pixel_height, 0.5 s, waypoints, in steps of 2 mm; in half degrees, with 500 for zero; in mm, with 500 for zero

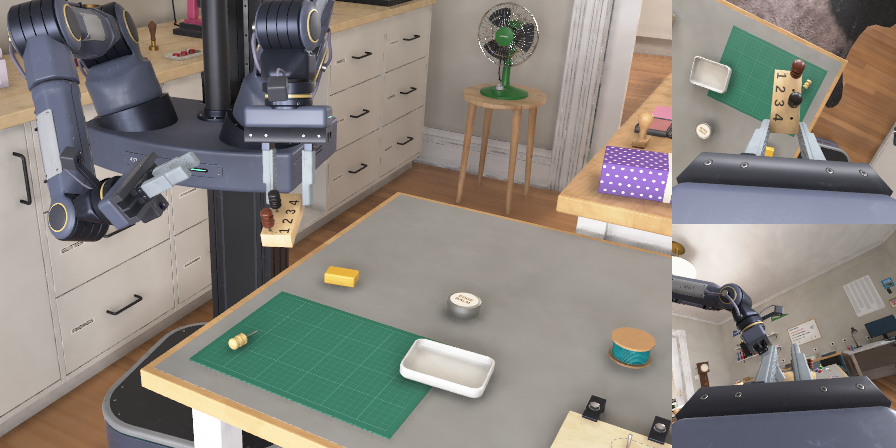R -195 365 988, 79 -51 -34, -25 24 -94, 20. L -54 401 984, 2 97 -24, -98 6 17, 39. Camera 1376, 1 41 91, 100 -2 0

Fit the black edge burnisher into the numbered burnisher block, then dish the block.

R179165506500500499525 L325228470497455496461
